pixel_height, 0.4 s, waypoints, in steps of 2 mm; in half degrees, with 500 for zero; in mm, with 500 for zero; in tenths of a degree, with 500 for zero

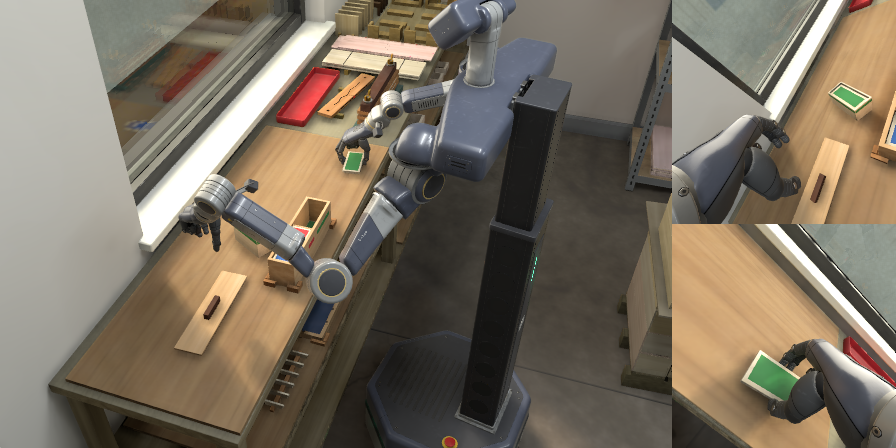R 39 1288 1850, 0 100 0, -98 0 19, 51, tips 15 15 124, 23 80 125, 6 81 125, -10 40 62, -21 40 56. L -319 1086 1243, 0 100 0, 59 0 -81, 53, tips 15 -12 124, 24 -81 125, 7 -80 125, -10 -40 66, -22 -39 59. Base. Camera 2117, -1 64 77, 100 2 0

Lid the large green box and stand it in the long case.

R353159415500500500485t501521496i499487498m500488497r500501495l500501496 L208237515500500500501t500501500i500500500m500500500r500500500l500500500
